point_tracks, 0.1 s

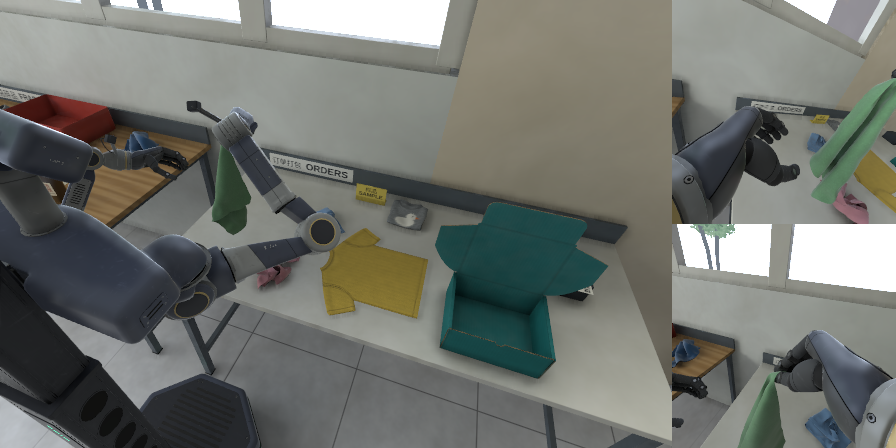R -307 -262 993, -47 24 85, 32 -85 42, 0, tips 15 40 126, 21 51 126, 4 49 126, -13 47 121, -28 49 110. L -514 -176 1123, 81 52 25, -29 74 -61, 50, tips 15 -14 125, 21 -79 125, 4 -79 125, -13 -80 122, -28 -81 109. Base. Camera 923, 4 -75 -66
0: (238.3, 110.9, 0.891)
1: (227.1, 134.9, 0.988)
2: (230.2, 129.8, 0.997)
3: (0.015, 0.040, 0.126)
4: (0.021, 0.051, 0.126)
5: (0.004, 0.049, 0.126)
6: (-0.013, 0.047, 0.121)
7: (-0.028, 0.049, 0.110)
10: (142.5, 147.8, 1.093)
11: (171.4, 176.0, 1.102)
12: (183.5, 162.3, 1.144)
13: (0.015, -0.014, 0.125)
14: (0.021, -0.079, 0.125)
15: (0.004, -0.079, 0.125)
16: (-0.013, -0.080, 0.122)
17: (-0.028, -0.081, 0.109)
base: (0.000, 0.000, 0.000)

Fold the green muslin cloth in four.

0: (238.3, 111.0, 0.891)
1: (227.1, 135.0, 0.988)
2: (230.2, 129.9, 0.997)
3: (0.016, 0.054, 0.121)
4: (0.020, 0.043, 0.123)
5: (0.004, 0.046, 0.124)
6: (-0.013, 0.047, 0.122)
7: (-0.028, 0.050, 0.110)
10: (142.9, 155.9, 1.111)
11: (172.0, 181.1, 1.109)
12: (183.7, 167.9, 1.154)
17: (-0.028, -0.081, 0.110)
